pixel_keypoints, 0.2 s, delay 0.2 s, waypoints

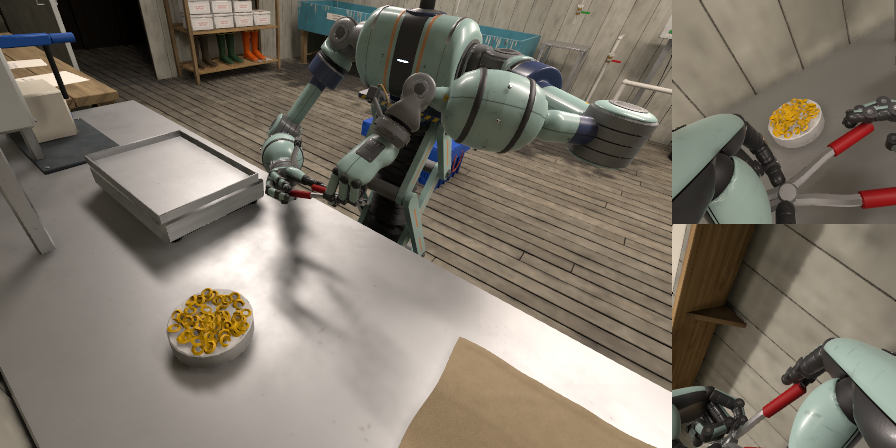R -61 -69 698, 72 38 -58, -66 13 -74, 96, tips 15 -10 123, 23 102 126, 7 104 125, -10 40 66. L 14 -40 634, -19 69 69, 67 -43 61, 6, tips 18 -32 106, 19 -62 108, 6 -45 63, -10 -43 56. Camera 532, 8 -79 -61

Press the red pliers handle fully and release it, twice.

R434422498488445495450452504t500506501i500497500m500495500r500500499 L522385499510463496503469503t501489494i501510495m500500500r500500500
